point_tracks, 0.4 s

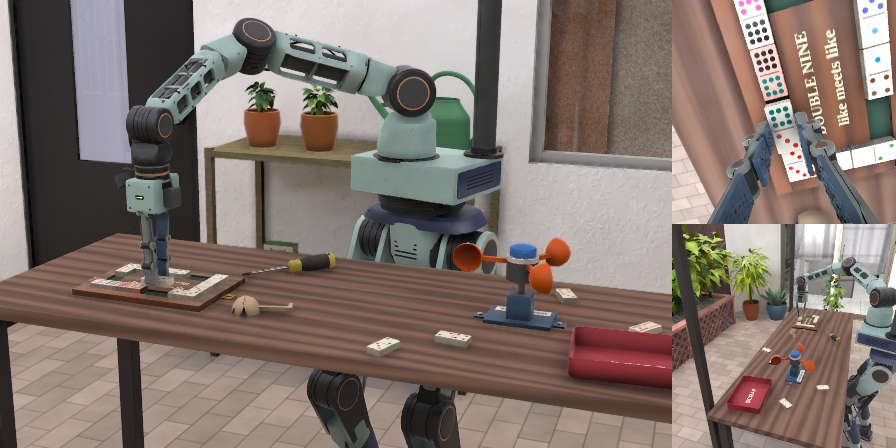R -342 88 1831, 0 97 25, 36 -23 91, 27. Base. Camera 590, 0 -97 -24
0: (153.0, 208.0, 1.801)
1: (149.3, 272.5, 1.810)
2: (162.1, 265.8, 1.852)
base: (0.000, 0.000, 0.000)

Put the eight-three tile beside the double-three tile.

0: (153.1, 214.1, 1.803)
1: (153.2, 276.5, 1.824)
2: (158.7, 273.6, 1.842)
